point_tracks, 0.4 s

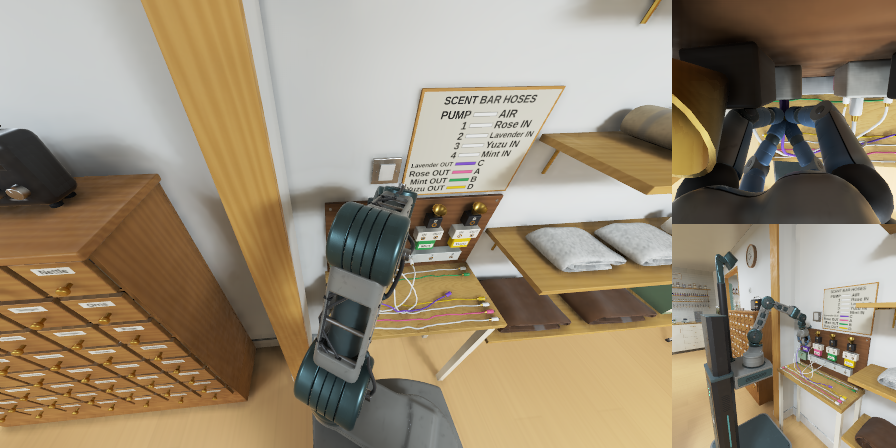R 93 79 793, -15 52 84, 70 65 -27, 5, tips 0 -14 157, 15 0 157, 0 10 158, -7 0 157. Base. Camera 810, 0 -75 -66
0: (371.8, 228.7, 0.692)
1: (359.2, 243.4, 0.797)
2: (364.6, 248.3, 0.790)
3: (0.000, -0.014, 0.157)
4: (0.015, 0.000, 0.157)
5: (0.000, 0.010, 0.158)
6: (-0.007, 0.000, 0.157)
base: (0.000, 0.000, 0.000)

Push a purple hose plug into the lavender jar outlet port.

0: (371.9, 229.1, 0.690)
1: (357.2, 241.7, 0.797)
2: (366.7, 250.5, 0.785)
3: (0.000, -0.024, 0.157)
4: (0.023, 0.000, 0.157)
5: (0.000, 0.023, 0.157)
6: (-0.024, 0.000, 0.157)
